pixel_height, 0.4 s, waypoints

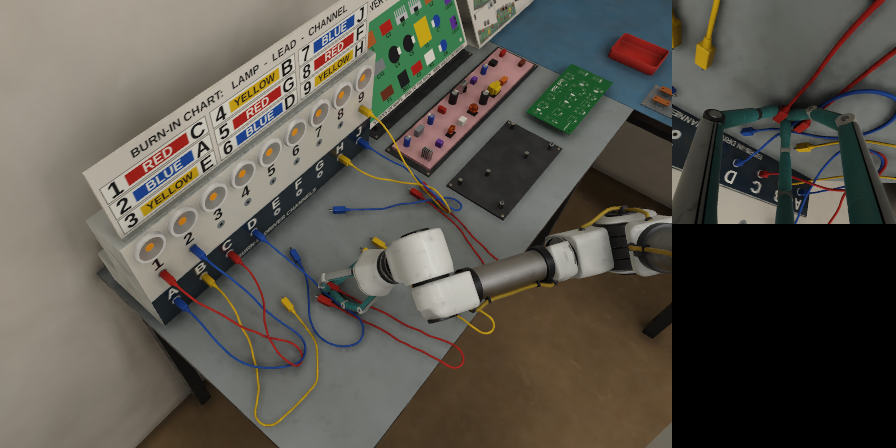R 1 946 510, -47 84 25, -47 0 -88, 10, tips 0 -15 199, 6 7 197, -8 7 198. Base. Camera 957, 1 82 58, 100 -1 0

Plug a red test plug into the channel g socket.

R333289010510499518490t500506499i500496500m503495498 B500500500
